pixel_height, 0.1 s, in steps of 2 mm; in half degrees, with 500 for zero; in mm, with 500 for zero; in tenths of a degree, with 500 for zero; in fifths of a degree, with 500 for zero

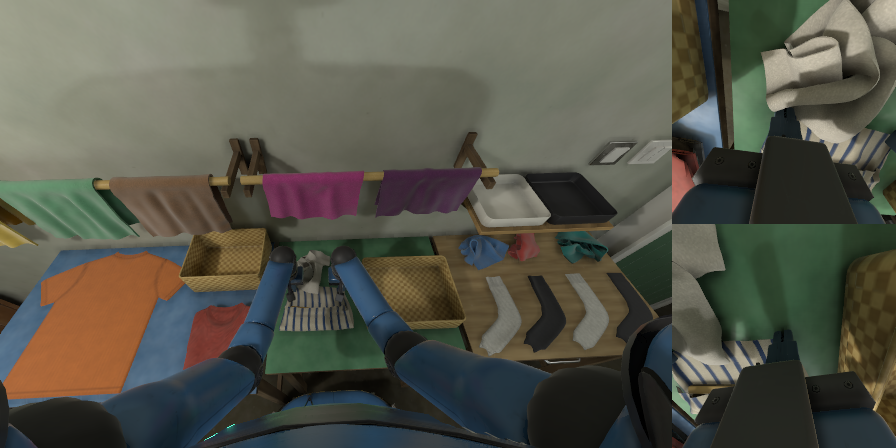R 22 891 412, 0 100 5, 100 0 6, 2. L -159 891 410, 0 100 5, 100 0 5, 3. Base. Head -3 52. Camera 1685, 0 78 62, 100 0 0

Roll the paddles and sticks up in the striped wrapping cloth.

R341286397501501500503 L292287397501500500502 B500500500
